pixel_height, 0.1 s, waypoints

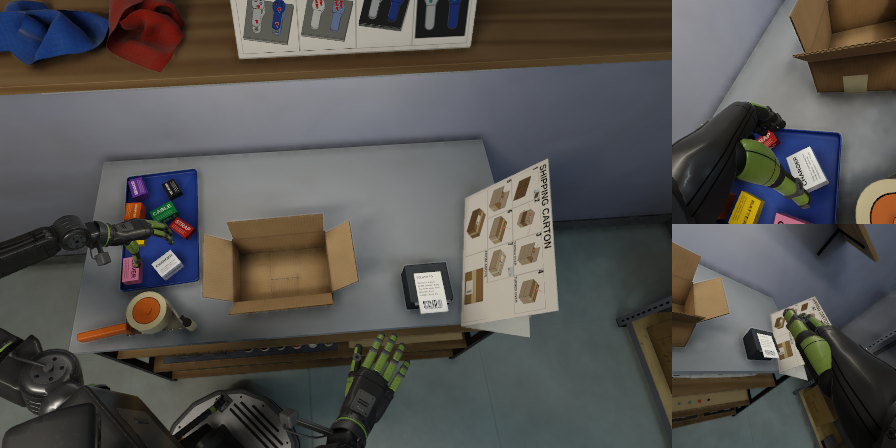R 68 939 104, 15 95 26, 46 -30 83, 30, tips 55 104 74, 27 144 97, 4 154 102, -18 145 97, -40 122 85. L -487 1104 456, 14 98 -15, -73 0 -69, 90, tips 15 6 124, 21 -97 125, 4 -101 125, -12 -102 122, -27 -95 107. Base. Camera 1237, 1 90 44, 100 -1 0

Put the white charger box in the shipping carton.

R364380298500501500501t500500500i501500500m500500500r501500500l500501500 L157254112501500501495t500498500i500500500m500504500r500504500l499497499 B500500500
